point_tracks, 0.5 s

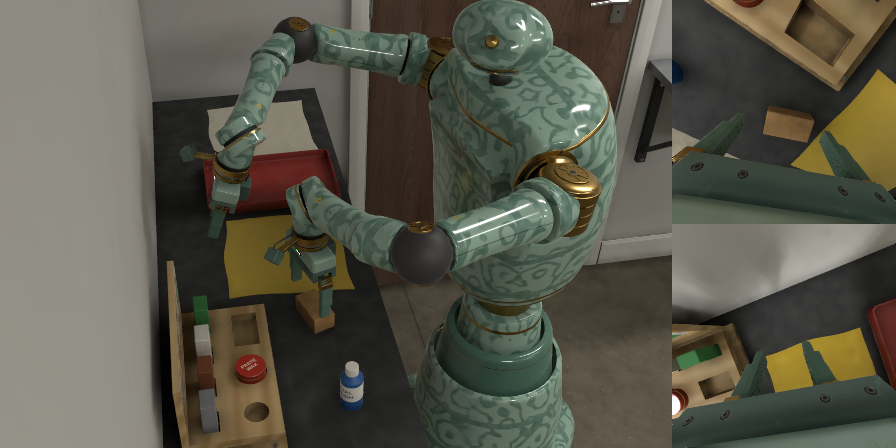R -237 -4 1707, -31 74 60, -3 -64 77, 50. L -48 128 1638, -2 79 61, -48 -54 69, 104. Base. Camera 2047, 0 -78 -63
0: (228.2, 173.3, 1.635)
1: (212.6, 232.4, 1.680)
2: (215.2, 209.7, 1.734)
10: (309.5, 241.2, 1.565)
11: (294.6, 272.2, 1.681)
12: (324.8, 311.4, 1.595)
base: (0.000, 0.000, 0.000)

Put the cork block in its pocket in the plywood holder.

0: (228.3, 173.3, 1.635)
1: (212.7, 232.4, 1.680)
2: (215.3, 209.8, 1.734)
10: (312.3, 241.0, 1.579)
11: (298.3, 271.1, 1.696)
12: (328.8, 310.0, 1.611)
